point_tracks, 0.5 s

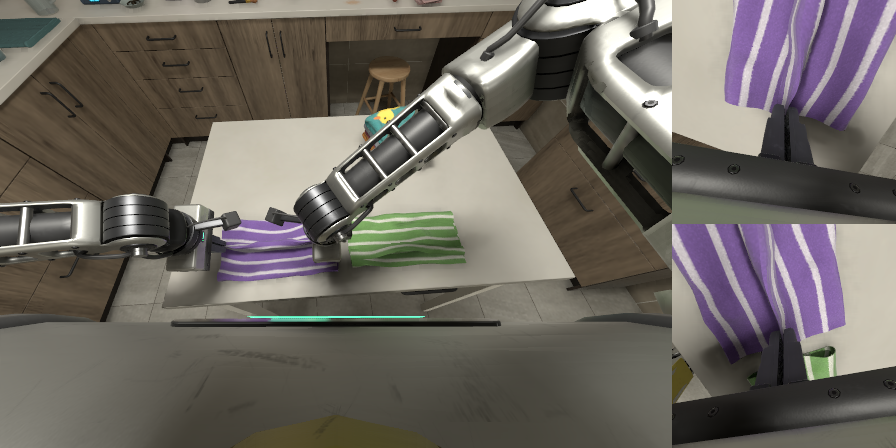R -19 34 492, -1 23 97, -5 -97 23, 2. L -253 49 485, -2 24 97, 5 97 -24, 2. Base. Head 0 62. Camera 1333, 0 -47 -88
0: (324.8, 226.4, 0.376)
1: (326.6, 243.3, 0.490)
2: (326.3, 233.3, 0.495)
10: (182.4, 235.1, 0.369)
11: (217.7, 250.6, 0.483)
12: (218.4, 240.3, 0.488)
base: (0.000, 0.000, 0.000)
head: (-0.001, 1.083)

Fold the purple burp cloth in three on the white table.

0: (324.9, 230.0, 0.386)
1: (327.1, 249.2, 0.497)
2: (326.8, 240.4, 0.503)
10: (186.9, 238.0, 0.378)
11: (219.8, 256.4, 0.489)
12: (220.9, 246.3, 0.496)
